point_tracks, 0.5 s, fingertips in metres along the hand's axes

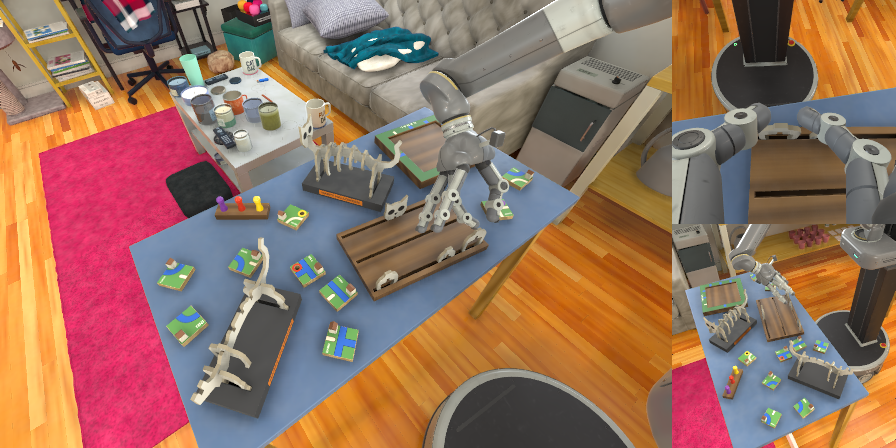R 304 -18 670, 28 96 3, -93 28 -24, 25, tips 0 -25 176, 30 125 157, 0 23 178, -30 125 157. Camera 638, -4 -63 -77
0: (465.3, 159.0, 0.666)
1: (489.6, 211.6, 0.675)
2: (471.9, 217.5, 0.664)
3 thumb: (0.000, -0.025, 0.176)
4 index: (0.030, 0.125, 0.157)
5 middle: (0.000, 0.023, 0.178)
6 ring: (-0.030, 0.125, 0.157)

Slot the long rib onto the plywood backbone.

0: (463.6, 164.0, 0.677)
1: (487.8, 215.5, 0.686)
2: (470.4, 221.6, 0.676)
4 index: (0.030, 0.125, 0.156)
5 middle: (0.000, 0.024, 0.178)
